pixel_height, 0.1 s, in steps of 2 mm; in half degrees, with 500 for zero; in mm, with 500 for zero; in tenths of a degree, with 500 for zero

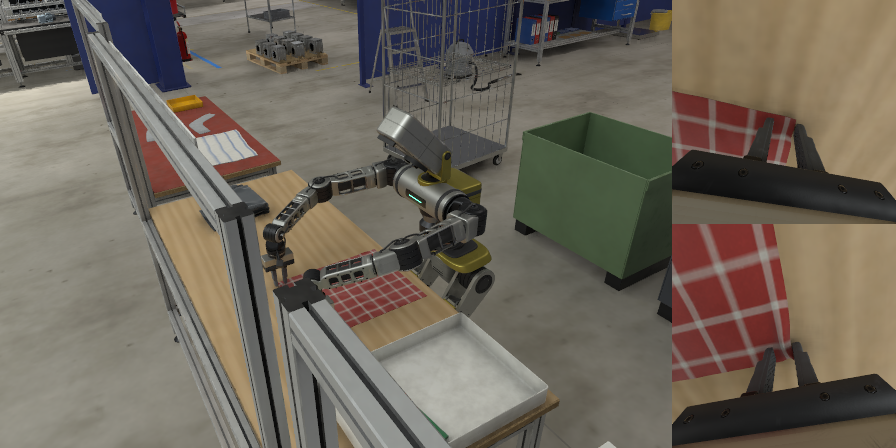R -276 1164 1566, 0 100 0, -89 0 -46, 25. L -127 1164 1276, 0 100 0, -89 0 -46, 29. Base. Camera 1977, -3 51 86, 100 6 0

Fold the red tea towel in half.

R280281405500500500497 L318333405500500500492 B500500500
